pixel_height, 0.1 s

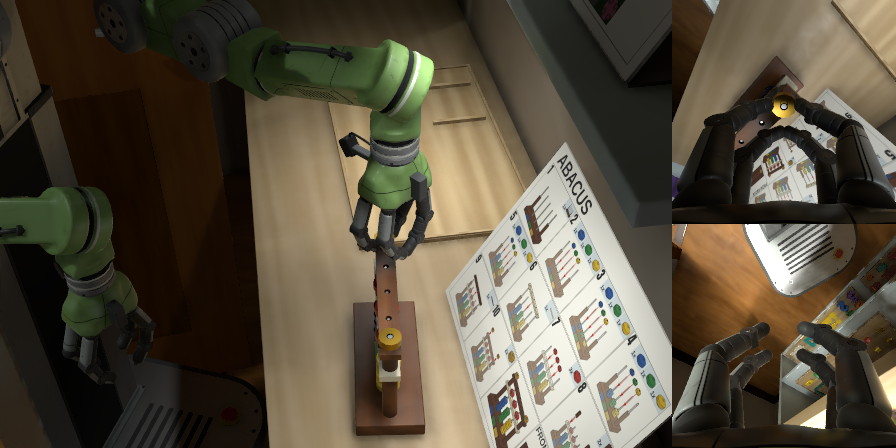R -337 940 799, 0 100 0, 69 0 72, 30, tips 18 -23 146, 18 23 147, -18 23 147, -18 -23 147. L 47 810 875, 0 100 0, 73 0 69, 19, tips 19 17 146, 18 -18 145, -18 -4 145, -18 6 145. Base. Camera 982, -2 66 75, 100 4 0

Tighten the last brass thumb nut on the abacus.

R115357042500500500501t500499500i500501500m500501500r500499500 L390243174500529500485t500477489i500532483m500531479r500470480
